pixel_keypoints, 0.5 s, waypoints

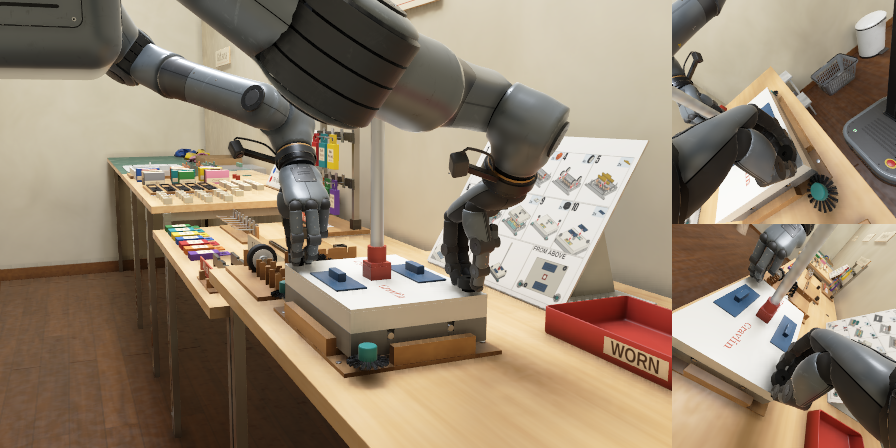R 173 67 892, 1 99 15, -31 -14 94, 22, tips 17 27 124, 25 65 125, 6 65 124, -13 42 57. L -59 44 1047, -1 99 17, -35 -16 92, 22, tips 16 -28 123, 25 -65 124, 6 -66 124, -13 -42 57. Base. Camera 1130, 0 -99 -16

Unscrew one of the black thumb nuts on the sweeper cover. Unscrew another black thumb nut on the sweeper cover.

R634438498642576515622574483t501505499i499496499m500498499r500500500 L461423501454539486470541514t501496499i500502500m500502500r500499499 B500500500
